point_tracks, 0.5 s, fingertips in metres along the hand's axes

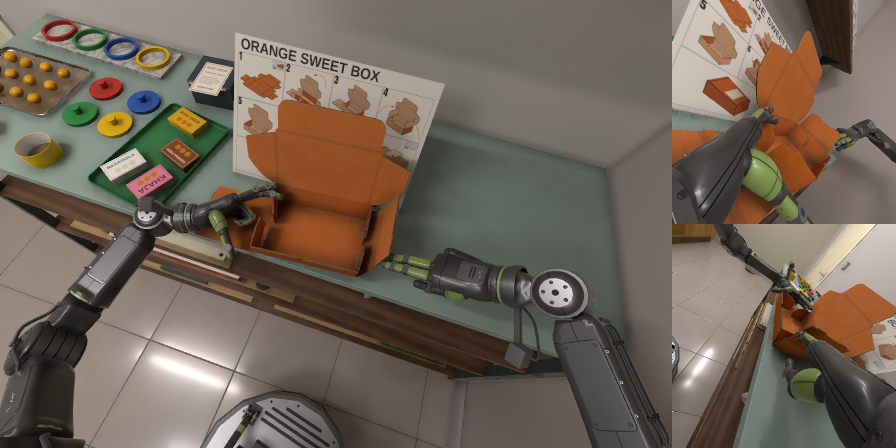R 177 126 603, -18 38 91, -85 -52 4, 56, tips 24 76 101, 27 144 97, 11 149 106, -9 38 59, -21 38 54. L -165 11 660, 82 56 -10, -56 79 -24, 96, tips 17 31 114, 29 -144 96, 20 -130 117, -10 -37 59, -21 -38 54. Base. Camera 1510, 6 -46 -89
0: (461.3, 274.2, 0.494)
1: (444.1, 299.1, 0.601)
2: (409.9, 278.2, 0.604)
3 thumb: (0.024, 0.076, 0.101)
4 index: (0.027, 0.144, 0.097)
5 middle: (0.011, 0.149, 0.106)
6 ring: (-0.009, 0.038, 0.059)
7 little: (-0.021, 0.038, 0.054)
10: (211.9, 196.9, 0.672)
11: (239.2, 250.6, 0.647)
12: (273.5, 206.8, 0.674)
13 thumb: (0.017, 0.031, 0.114)
14 index: (0.029, -0.144, 0.096)
15 middle: (0.020, -0.130, 0.117)
16 ring: (-0.010, -0.037, 0.059)
17 little: (-0.021, -0.038, 0.054)
base: (0.000, 0.000, 0.000)

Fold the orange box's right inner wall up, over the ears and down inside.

0: (459.1, 275.3, 0.492)
1: (443.4, 300.9, 0.598)
2: (406.7, 278.5, 0.602)
3 thumb: (0.024, 0.075, 0.101)
4 index: (0.027, 0.143, 0.097)
5 middle: (-0.005, 0.160, 0.093)
6 ring: (-0.010, 0.038, 0.059)
10: (213.6, 198.8, 0.680)
11: (239.8, 251.8, 0.652)
12: (274.4, 209.2, 0.684)
14 index: (0.027, -0.143, 0.097)
15 middle: (0.009, -0.121, 0.124)
16 ring: (-0.010, -0.037, 0.058)
17 little: (-0.021, -0.038, 0.055)
